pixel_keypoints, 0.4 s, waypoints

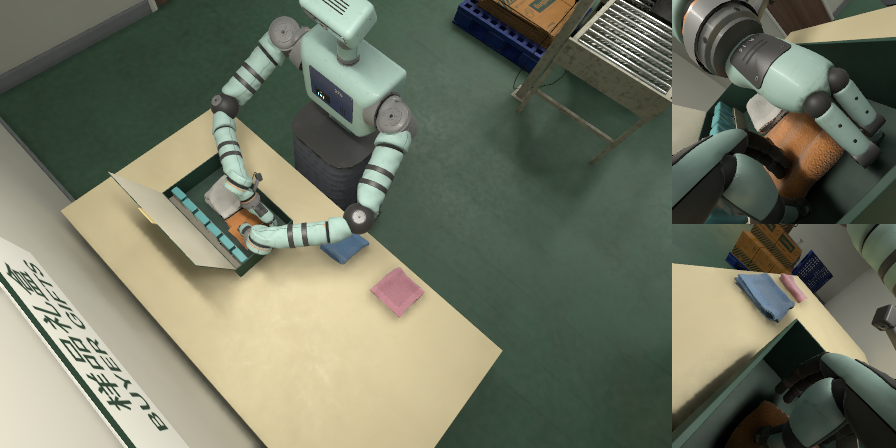R -233 0 1323, -5 43 90, 73 64 -26, 38, tips 13 12 105, 18 63 106, 3 62 106. L -286 50 1297, -5 43 90, 72 64 -26, 35, tips 12 -17 105, 18 -66 105, 4 -62 105. Base. Camera 1257, 7 -41 -91

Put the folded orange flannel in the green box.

R428474496425489498439508496t500497499i500503499m500503499 L410497496422529496409511498t500504500i500499500m500496500
